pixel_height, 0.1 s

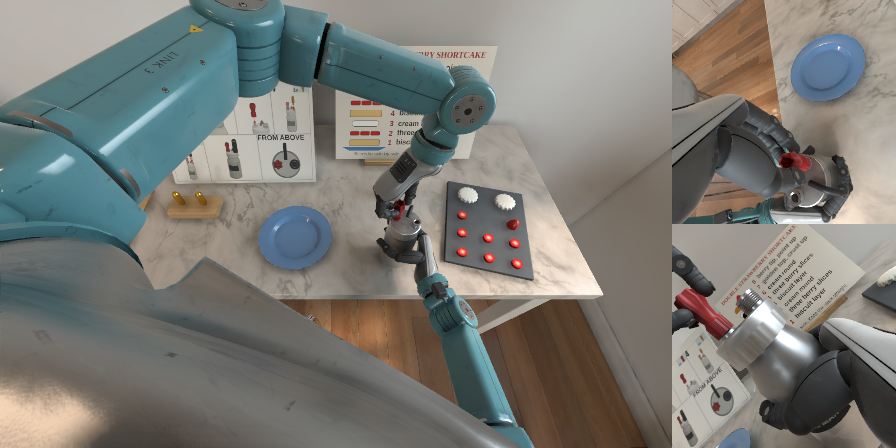R 118 554 333, -85 4 52, 52 0 85, 33, tips 15 21 122, 20 74 124, 4 64 123. L 123 435 327, 28 95 12, 86 -30 42, 16, tips 15 -30 125, 25 -60 126, 6 -62 125. Base. Head 30 57. Camera 638, 0 84 54, 100 0 0

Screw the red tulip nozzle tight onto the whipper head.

R385232083500500500485t502531492i500484498m501486494 L398204204499466500503t500502500i500498500m500498500 B500500500
